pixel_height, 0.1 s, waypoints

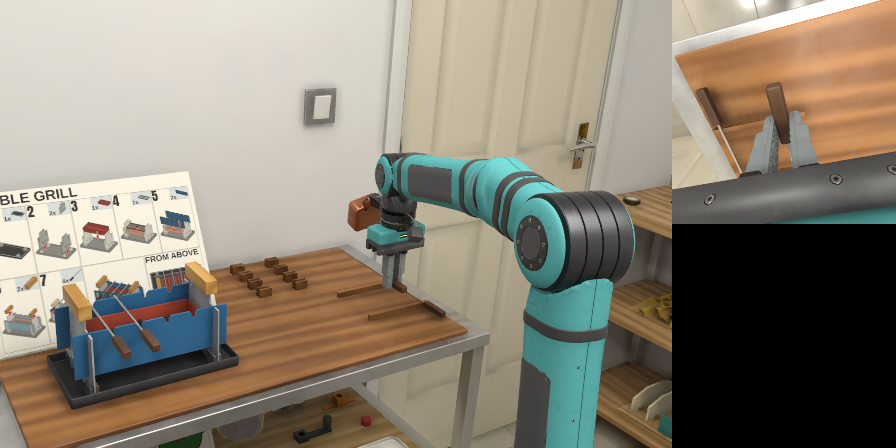R 148 632 1401, 0 100 0, -84 0 -54, 13. Camera 742, 2 35 94, 100 -6 0

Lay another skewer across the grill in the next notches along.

R372279122499499500487
